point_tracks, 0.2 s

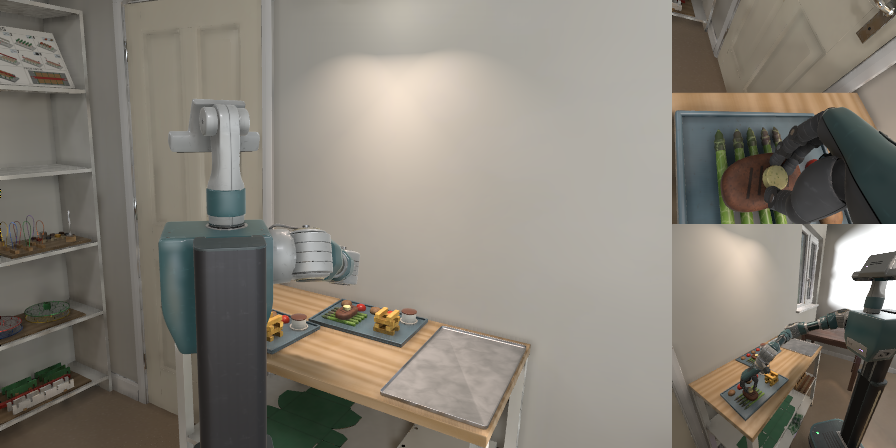R -326 268 1638, -4 98 21, -25 -22 94, 18, tips 15 27 125, 23 60 126, 6 60 125, -10 41 60, -21 40 55. Base. Camera 691, 3 -98 -22
0: (235.8, 269.7, 1.613)
1: (236.2, 306.7, 1.621)
2: (235.4, 302.5, 1.656)
3: (0.015, 0.027, 0.125)
4: (0.023, 0.060, 0.126)
5: (0.006, 0.060, 0.125)
6: (-0.010, 0.041, 0.060)
7: (-0.021, 0.040, 0.055)
base: (0.000, 0.000, 0.000)

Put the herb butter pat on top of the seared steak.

0: (236.1, 271.3, 1.616)
1: (236.3, 307.4, 1.630)
2: (235.8, 304.8, 1.652)
3: (0.015, 0.033, 0.124)
4: (0.023, 0.056, 0.125)
5: (0.006, 0.059, 0.125)
7: (-0.021, 0.040, 0.056)
